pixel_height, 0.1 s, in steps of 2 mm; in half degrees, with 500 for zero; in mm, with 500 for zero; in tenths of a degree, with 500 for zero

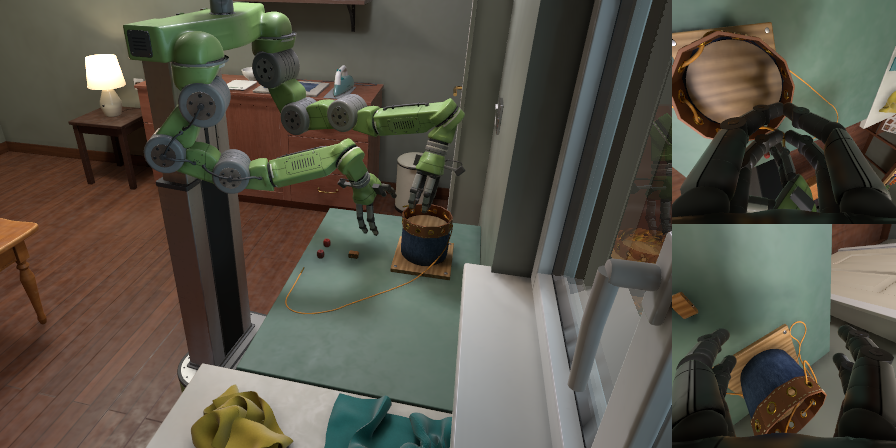R 131 714 1346, 41 85 35, 43 -51 74, 122, tips 18 -69 147, 18 69 147, -18 69 147, -18 -69 147. L 231 644 1249, -26 92 -29, -37 -38 -85, 0, tips 19 4 147, 18 -6 147, -18 -8 147, -18 8 147. Base. Camera 1638, 0 49 87, 100 0 0

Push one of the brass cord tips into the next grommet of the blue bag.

R378211462500500500481t500510499i500489499m500490499r500510499 L419204497506501496500t500489495i500516492m500516493r500484493 B500500500
